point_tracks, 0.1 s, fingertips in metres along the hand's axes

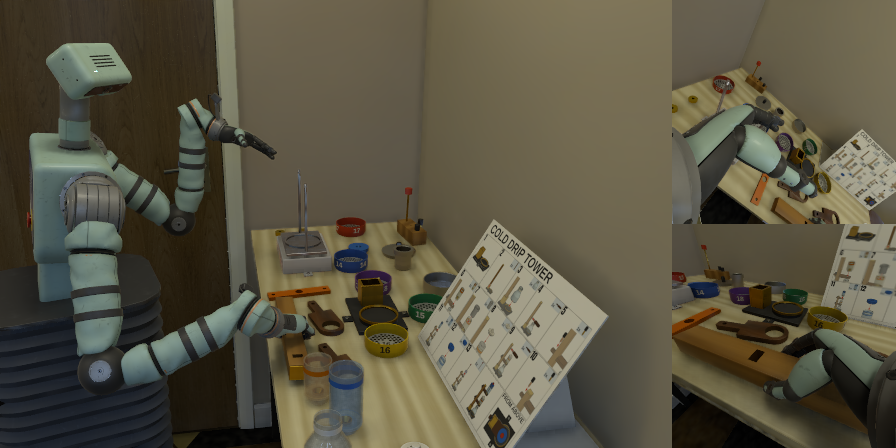R -102 247 1465, -13 50 86, 98 -7 19, 38, tips 14 17 104, 17 68 107, 3 66 106. L -198 -193 1682, 61 50 -61, -64 -14 -76, 81, tips 13 10 103, 18 -89 104, 3 -90 105. Base. Camera 1570, 0 -94 -35
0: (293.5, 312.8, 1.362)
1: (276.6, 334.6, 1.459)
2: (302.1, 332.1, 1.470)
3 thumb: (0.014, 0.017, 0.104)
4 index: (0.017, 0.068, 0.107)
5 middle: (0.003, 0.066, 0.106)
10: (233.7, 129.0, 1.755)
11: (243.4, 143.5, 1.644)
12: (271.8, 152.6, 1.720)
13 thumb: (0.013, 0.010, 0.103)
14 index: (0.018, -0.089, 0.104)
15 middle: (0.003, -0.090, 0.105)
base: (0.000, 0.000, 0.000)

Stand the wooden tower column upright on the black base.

0: (295.1, 294.0, 1.361)
1: (281.8, 320.5, 1.455)
2: (300.9, 318.5, 1.464)
3 thumb: (0.014, 0.036, 0.099)
4 index: (0.017, 0.066, 0.108)
5 middle: (0.004, 0.049, 0.101)
10: (233.7, 129.0, 1.755)
11: (243.4, 143.5, 1.644)
12: (271.9, 152.6, 1.720)
